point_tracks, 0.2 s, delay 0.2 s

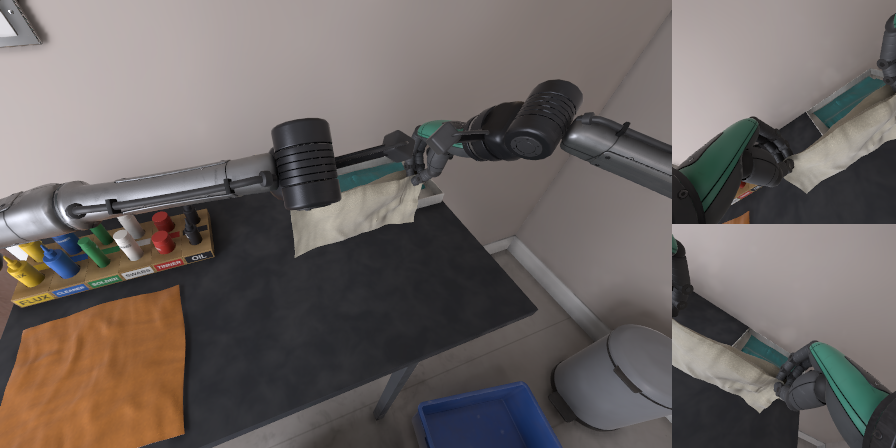R 139 -82 523, -15 55 82, -33 -81 49, 0, tips 18 42 123, 21 56 123, 5 46 115, -10 42 60, -22 40 55. L -48 -36 476, -1 52 85, 33 81 -49, 0, tips 17 -41 123, 22 -55 123, 5 -53 123, -10 -40 66, -21 -39 60. Base. Head -9 41. Camera 512, 2 -68 -74
0: (446.6, 117.4, 0.425)
1: (417.9, 179.9, 0.518)
2: (412.6, 171.4, 0.528)
3: (0.018, 0.042, 0.123)
4: (0.021, 0.056, 0.123)
5: (0.005, 0.046, 0.115)
6: (-0.010, 0.042, 0.060)
7: (-0.022, 0.040, 0.055)
10: (297.6, 143.3, 0.374)
11: (306.4, 205.0, 0.471)
12: (302.8, 195.3, 0.481)
13: (0.017, -0.041, 0.123)
14: (0.022, -0.055, 0.123)
15: (0.005, -0.053, 0.123)
16: (-0.010, -0.040, 0.066)
17: (-0.021, -0.039, 0.060)
base: (0.000, 0.000, 0.000)
head: (-0.149, 0.721)

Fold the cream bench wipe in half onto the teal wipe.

0: (471.8, 108.3, 0.444)
1: (436.8, 166.4, 0.542)
2: (431.8, 157.9, 0.551)
3: (0.017, 0.055, 0.118)
4: (0.020, 0.045, 0.118)
5: (0.005, 0.042, 0.112)
7: (-0.021, 0.040, 0.055)
10: (332.8, 132.2, 0.393)
11: (332.5, 189.5, 0.496)
12: (328.6, 179.9, 0.504)
13: (0.019, -0.054, 0.118)
14: (0.020, -0.045, 0.118)
15: (0.005, -0.048, 0.120)
head: (-0.151, 0.720)
